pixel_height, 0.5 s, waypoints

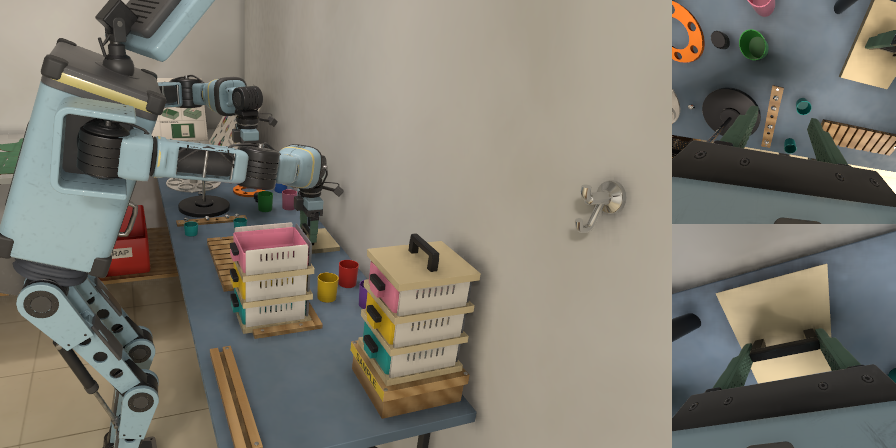R -38 698 1526, 0 100 0, 34 0 -94, 85. L -242 547 1669, 0 100 0, 35 0 -94, 70. Base. Camera 738, 3 40 92, 100 -6 0

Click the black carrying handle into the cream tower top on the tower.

R307235027500500500490 L246164191 B500500500
